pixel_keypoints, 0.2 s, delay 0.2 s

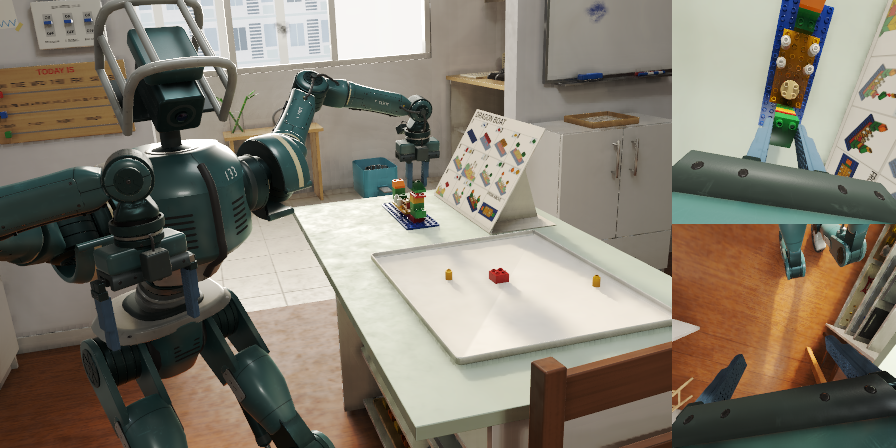R -249 136 859, 7 95 31, 72 -26 65, 110. L 224 -115 1734, 4 91 42, 98 -12 18, 31. Base. Camera 558, -7 -95 -31

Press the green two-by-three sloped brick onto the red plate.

R305524500 L580378501583439499575440502 B500500500
